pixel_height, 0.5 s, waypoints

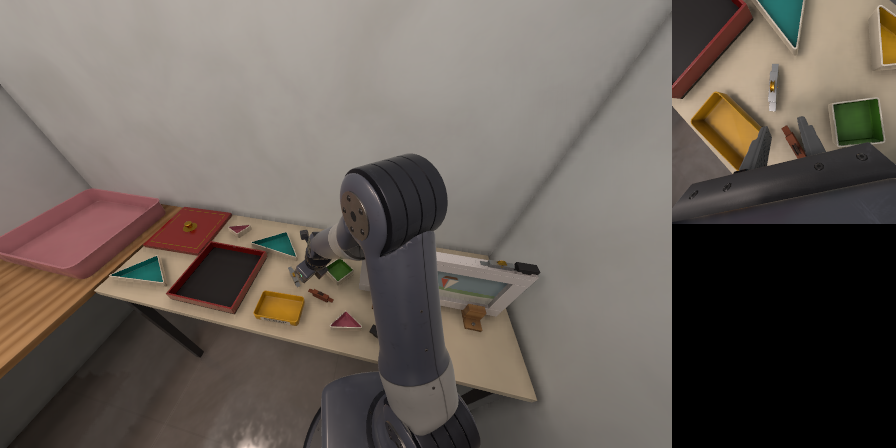R -92 639 435, -27 93 24, 67 0 75, 40. Head -3 43. Camera 742, 0 68 73, 100 0 0

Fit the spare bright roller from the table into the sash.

R293265089500535500500
